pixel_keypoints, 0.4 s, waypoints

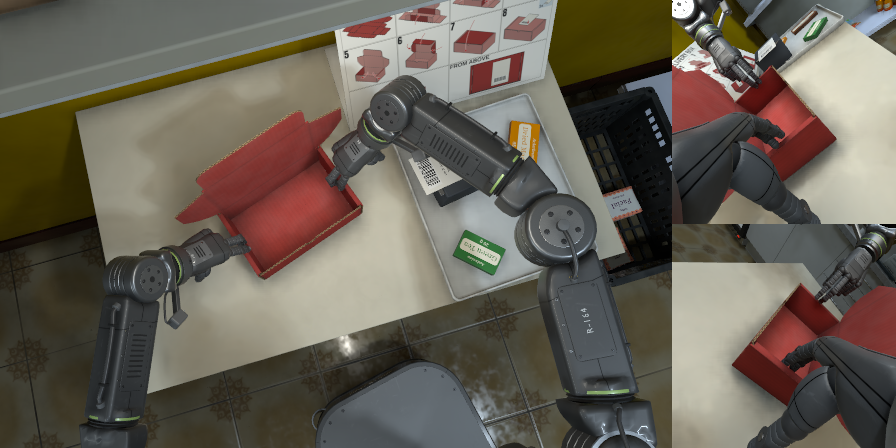R 41 -96 1002, 11 14 98, -84 54 2, 81, tips 13 -10 103, 19 81 106, 5 86 106, -9 34 55, -18 32 51. L -204 68 973, 1 19 98, -81 58 -11, 81, tips 13 10 103, 20 -89 104, 5 -84 106, -9 -34 55, -18 -33 50. Base. Camera 1052, 0 -21 -98

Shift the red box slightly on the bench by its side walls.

R524384491549393492507432492t500500500i500494501m500504499r501500500l500500500 L369541504363578503406535503t500500500m500511500r500500500l501500500 B500500500
